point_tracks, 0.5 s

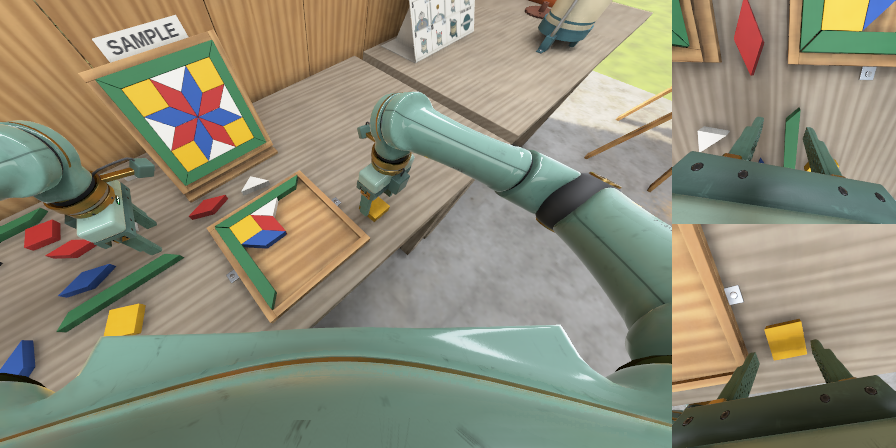R 96 -56 525, -1 49 87, 74 -58 33, 72. L -370 23 446, 0 48 88, 49 76 -42, 56. Base. Camera 485, 0 -48 -88
0: (387.1, 162.3, 0.420)
1: (362.3, 210.4, 0.510)
2: (389.1, 188.8, 0.541)
10: (91.6, 200.3, 0.341)
11: (151.9, 250.2, 0.430)
12: (146.5, 220.2, 0.462)
base: (0.000, 0.000, 0.000)

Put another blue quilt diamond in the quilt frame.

0: (387.0, 162.3, 0.420)
1: (362.3, 210.3, 0.510)
2: (389.1, 188.7, 0.541)
10: (11.2, 235.6, 0.334)
11: (87.2, 279.8, 0.423)
12: (90.7, 245.7, 0.456)
